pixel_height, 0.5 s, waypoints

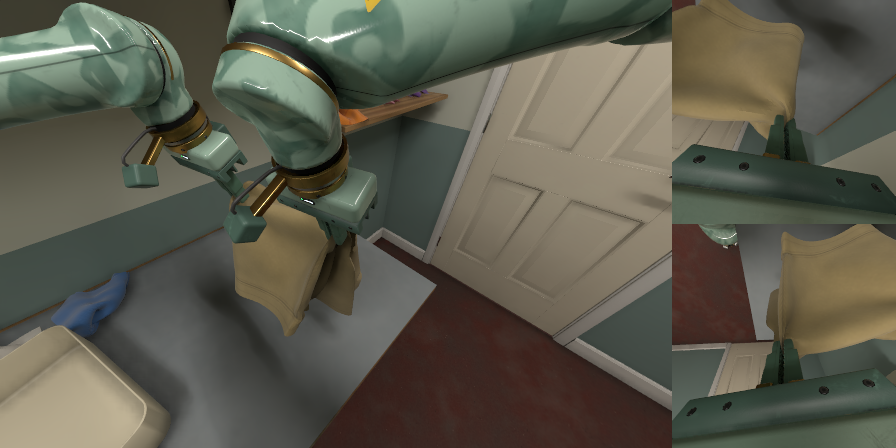R 0 219 239, 16 94 30, -86 -2 52, 3. L -174 217 342, 17 94 30, -86 -1 51, 4. Base. Head 0 40. Camera 555, 0 64 77, 100 0 0

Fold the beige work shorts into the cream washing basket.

R341212364511481496498 L226185366511480495497 B500500500
